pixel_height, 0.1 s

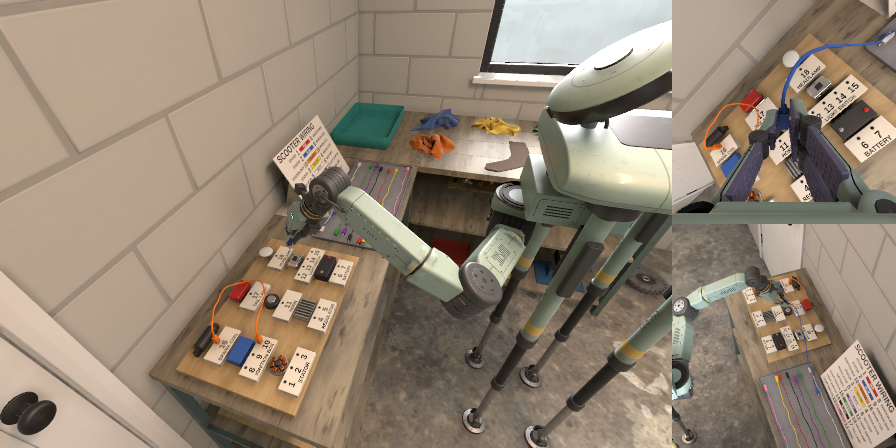R -151 579 646, -49 82 30, 82 32 48, 12. Base. Camera 812, -3 64 76, 100 5 0

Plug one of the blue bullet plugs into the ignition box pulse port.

R283250232514488508495 B500500500
